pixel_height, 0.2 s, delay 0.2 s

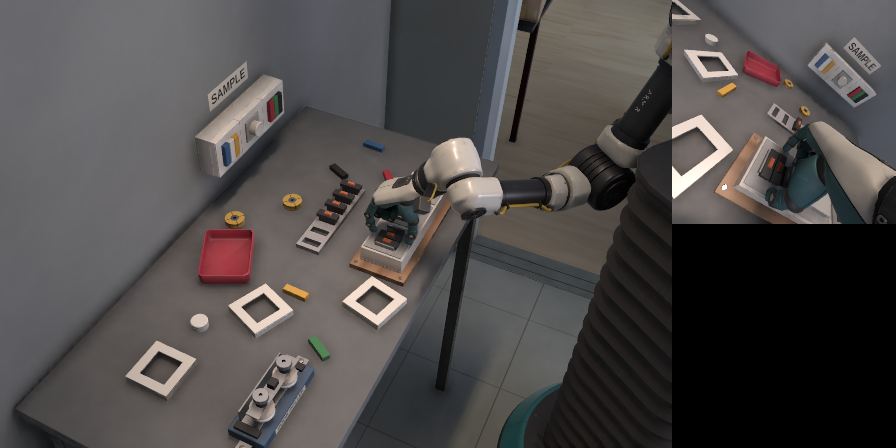R 104 975 1023, 0 100 -1, -89 0 46, 39, tips 15 10 124, 15 84 125, 7 43 74, -10 39 64, -21 39 59. Base. Camera 1042, 0 68 73, 100 0 0

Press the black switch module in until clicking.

R377221082500500500499t500501500i500500500m500500500r500500501l500500501 B500500500
